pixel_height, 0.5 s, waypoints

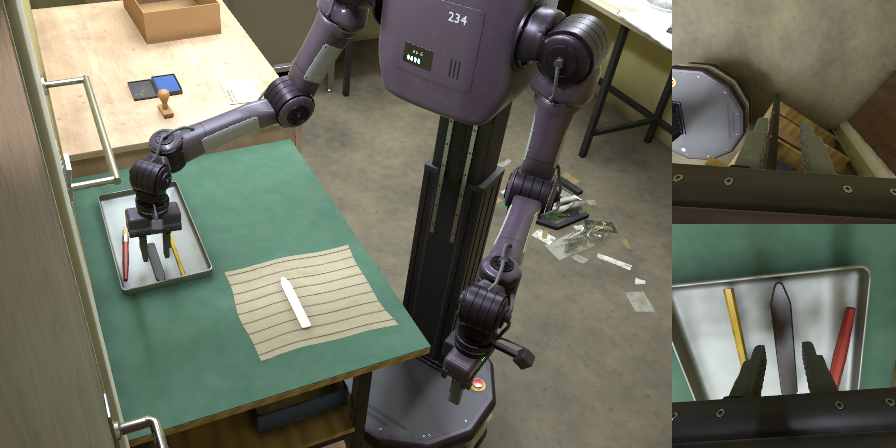R -350 1046 1150, -6 100 -3, -92 -6 -39, 36. L 276 996 764, 0 100 0, -60 0 -80, 32. Base. Camera 1086, 3 63 77, 100 -5 0

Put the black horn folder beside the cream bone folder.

R155260018499500499500 L460389089501499500500 B500500500
